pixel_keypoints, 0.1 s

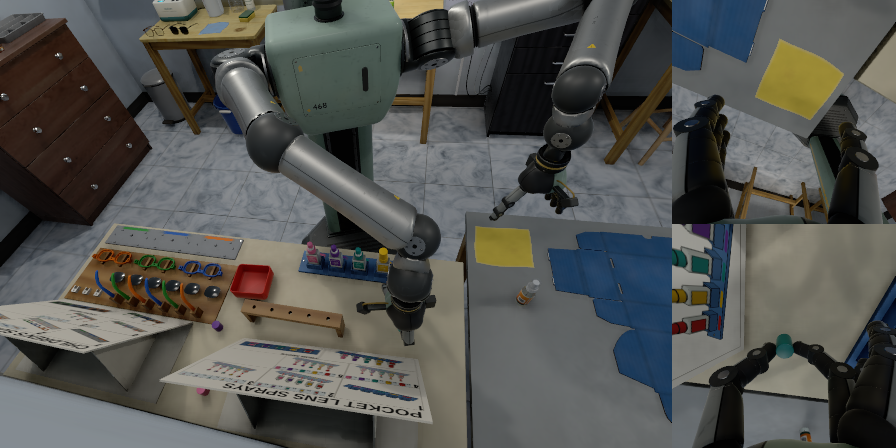R 150 226 741, 11 57 81, -10 -81 58, 17, tips 0 -17 145, 23 93 136, 0 17 147, -23 93 137. L 460 -38 800, 12 59 80, -98 22 -1, 126, tips 0 76 145, 23 -74 147, 0 -74 147, -23 -74 147. Base. Camera 1557, -12 -60 -79

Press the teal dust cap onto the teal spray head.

R567608478565647486563632475t500504499i500500500m500495498r500503497 B500500500
